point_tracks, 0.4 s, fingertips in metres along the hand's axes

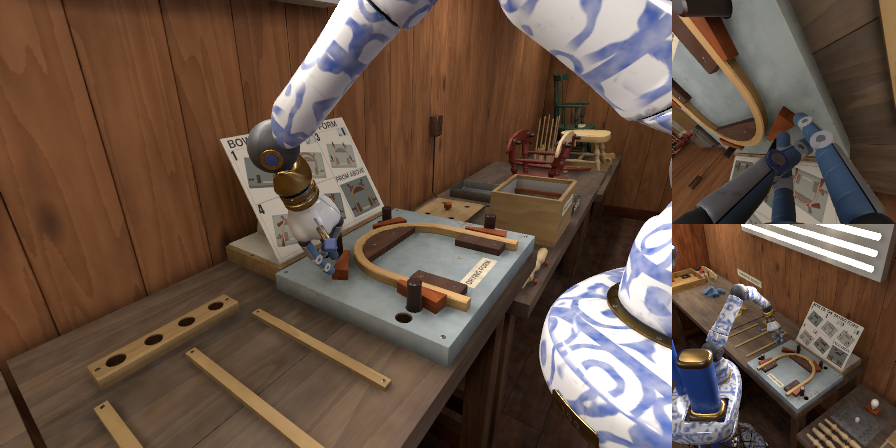R -1 62 676, 34 68 65, -93 17 32, 31, tips 0 30 133, 15 13 156, -18 9 156. Base. Camera 414, -6 -93 -37
0: (309.0, 211.1, 0.599)
1: (347.2, 254.6, 0.668)
2: (321.7, 258.5, 0.684)
3 thumb: (0.000, 0.030, 0.133)
4 index: (0.015, 0.013, 0.156)
5 middle: (-0.018, 0.009, 0.156)
base: (0.000, 0.000, 0.000)

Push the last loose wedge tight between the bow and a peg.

0: (309.1, 211.3, 0.599)
1: (340.9, 255.7, 0.672)
2: (327.8, 257.7, 0.680)
3 thumb: (0.000, 0.002, 0.146)
4 index: (0.015, 0.008, 0.110)
5 middle: (-0.016, 0.009, 0.111)
